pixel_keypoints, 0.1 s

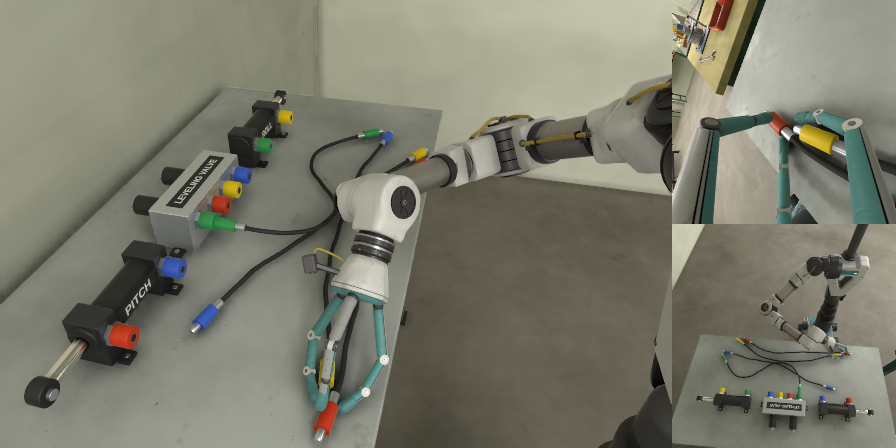R -12 241 712, -30 94 -16, 24 24 94, 34, tips 0 -24 200, 21 12 199, -20 11 199. Base. Camera 644, 0 -79 -61

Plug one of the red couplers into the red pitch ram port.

R516637501485766497496761505t500500500i502505501m497506501
